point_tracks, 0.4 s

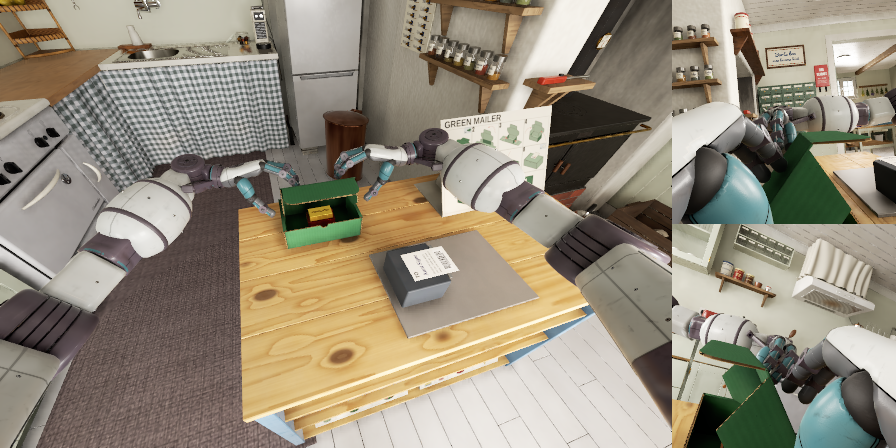R 55 -117 737, -63 70 33, -77 -52 -37, 96, tips 21 0 153, 30 117 155, 5 116 155. L -154 -75 706, 73 63 28, -68 72 16, 87, tips 21 -4 153, 30 -112 155, 6 -112 154. Base. Head -13 45. Camera 573, 0 -70 -71
0: (381.4, 151.1, 0.698)
1: (367.6, 194.3, 0.759)
2: (338.5, 171.8, 0.715)
3: (0.021, 0.000, 0.153)
4: (0.030, 0.117, 0.155)
5: (0.005, 0.116, 0.155)
10: (245.8, 167.5, 0.672)
11: (268.7, 210.3, 0.714)
12: (293.0, 182.6, 0.698)
13: (0.021, -0.004, 0.153)
14: (0.030, -0.112, 0.155)
15: (0.006, -0.112, 0.154)
base: (0.000, 0.000, 0.000)
head: (-0.225, 0.790)

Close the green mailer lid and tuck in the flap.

0: (388.7, 129.9, 0.639)
1: (376.8, 178.6, 0.712)
2: (342.1, 151.2, 0.690)
3: (0.021, -0.005, 0.153)
4: (0.030, 0.120, 0.155)
5: (0.005, 0.120, 0.154)
10: (236.7, 156.6, 0.652)
11: (261.1, 201.6, 0.683)
12: (286.1, 171.4, 0.685)
14: (0.030, -0.112, 0.154)
base: (0.000, 0.000, 0.001)
